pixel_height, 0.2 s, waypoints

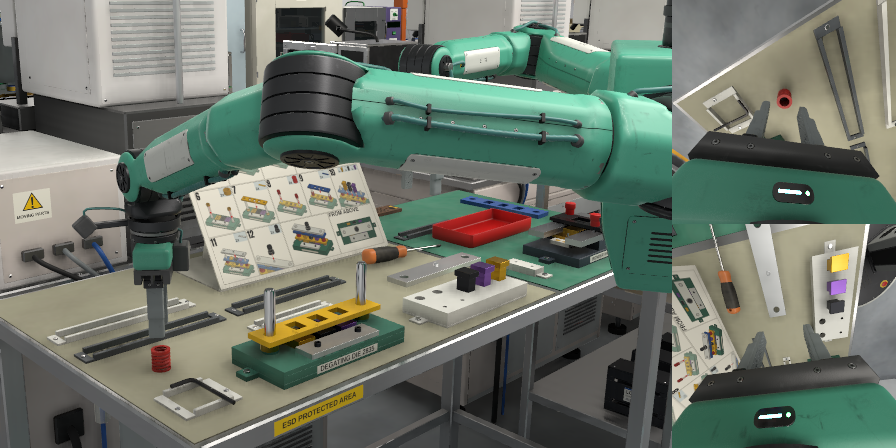R 154 337 1480, 0 100 0, 69 0 -72, 56. L -240 451 1110, 0 100 0, -11 0 99, 41. Base. Camera 522, 0 27 96, 100 -1 0

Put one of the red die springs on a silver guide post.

R420184184499499500500 L159336048 B500500500
